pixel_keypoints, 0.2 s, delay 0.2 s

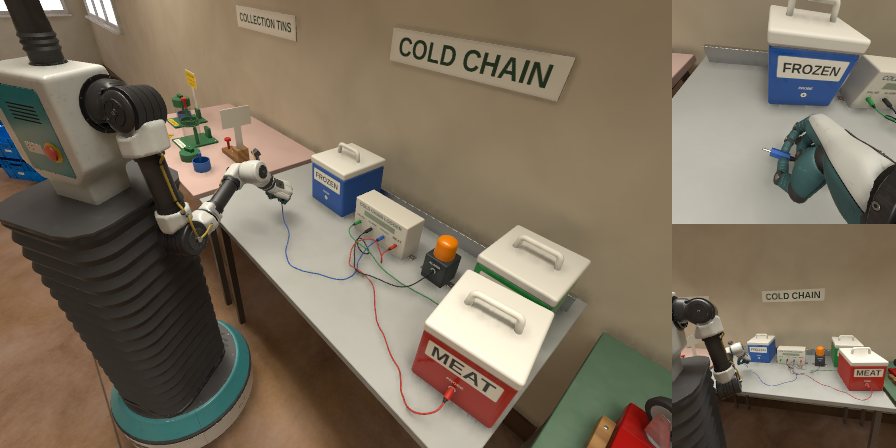R -221 -98 1286, -26 47 84, 94 -8 33, 1, tips 17 34 106, 19 56 108, 7 45 63, -10 43 56, -22 41 51. Base. Camera 771, 4 -80 -60

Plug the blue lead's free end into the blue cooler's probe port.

R459437500456462506458462501t503517490i503484490m500499500r500500500l501500500 B500500500
